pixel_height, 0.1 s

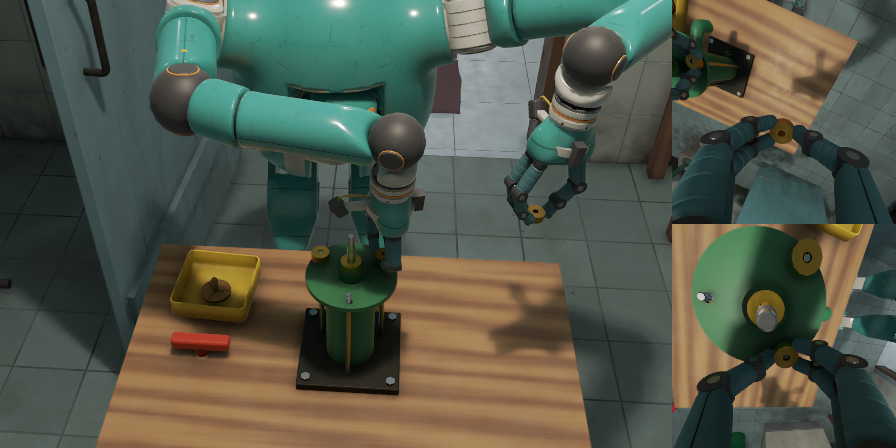R 66 849 866, -3 99 16, -16 -16 97, 16, tips 0 -17 144, 12 17 146, -12 16 146. L 271 749 850, -14 99 -4, 96 14 26, 15, tips 0 16 145, 12 -15 145, -12 -17 145. Base. Camera 1049, 0 67 74, 100 1 0

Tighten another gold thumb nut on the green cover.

R383253201500558500485t500522489i500481492m500481492 L537208301500500500485t500480491i500515494m500516494 B500500500
